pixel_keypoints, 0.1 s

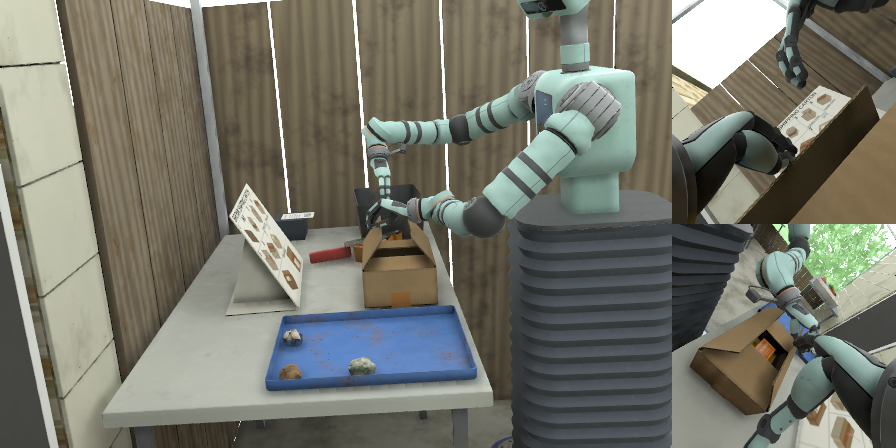R 141 -73 1972, 8 97 25, -4 25 -97, 81, tips 13 -30 90, 18 108 91, 4 109 92. L 96 3 1851, -63 66 40, 71 70 -3, 0, tips 12 -37 103, 19 -43 106, 3 -42 105. Base. Camera 660, -8 -96 -25

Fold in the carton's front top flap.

R546398500t500500500i500500500m500499501 L566458503544513502538506503t501501500i499503499m500501499 B500500500
